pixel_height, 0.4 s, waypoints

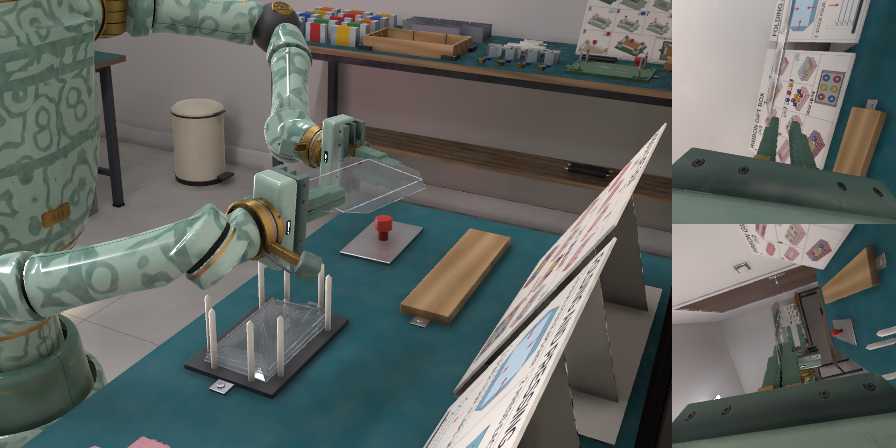R 4 370 919, 66 1 75, -6 100 3, 0. L 87 392 1064, 74 5 -67, -4 100 3, 16. Base. Camera 583, 1 41 91, 100 -2 0

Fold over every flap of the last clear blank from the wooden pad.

R333196212500500500499 L386160217500500500500 B500500500
